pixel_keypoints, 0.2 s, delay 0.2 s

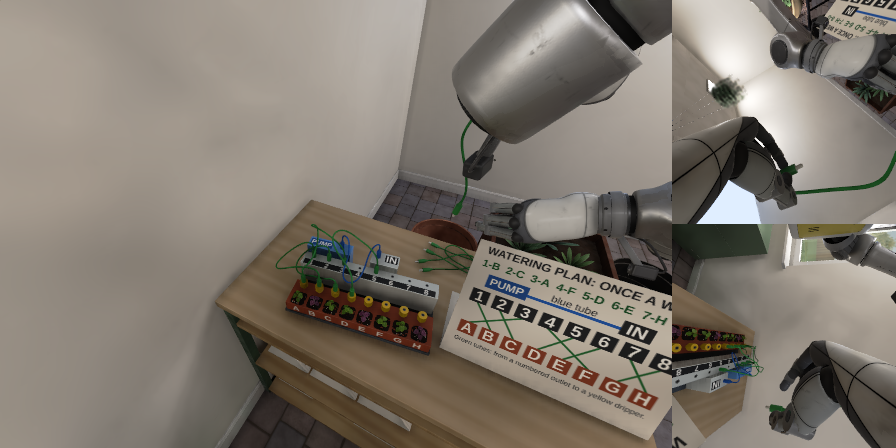R 293 -2 517, -25 -8 97, -96 11 -24, 19, tips 14 25 134, 17 72 135, 6 47 80, -11 43 71. L 256 -195 350, 10 -56 82, -99 -7 8, 0, tips 18 -39 122, 19 -61 123, 7 -49 67, -11 -47 60. Base. Head 7 42. Camera 716, 0 -74 -67

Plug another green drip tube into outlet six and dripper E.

R711489523654482516640486518t500503500i499501500m500499500r500501500 L765289497690270498709270497t501487495i502511495m500500500r500500500
